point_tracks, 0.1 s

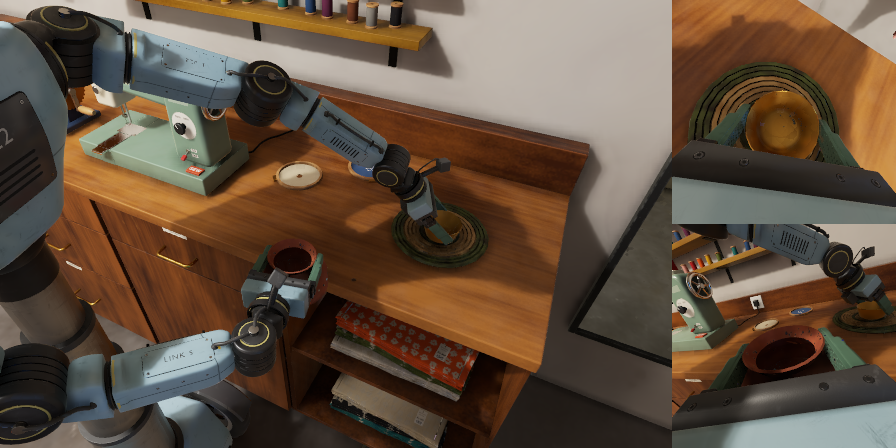R -81 63 852, 22 -62 76, 98 15 -16, 90. L 251 0 1042, 64 59 49, -6 68 -74, 89. Camera 742, 0 -74 -67
0: (271.8, 303.3, 0.761)
1: (264.8, 251.2, 0.861)
2: (320.5, 260.6, 0.843)
10: (413.9, 191.1, 0.983)
11: (445.6, 239.5, 1.002)
12: (439.9, 207.9, 1.082)

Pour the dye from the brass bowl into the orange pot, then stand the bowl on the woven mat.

0: (271.7, 302.9, 0.761)
1: (267.1, 251.2, 0.860)
2: (317.9, 259.8, 0.844)
10: (413.5, 191.7, 0.984)
11: (444.6, 238.6, 1.008)
12: (439.6, 209.8, 1.080)
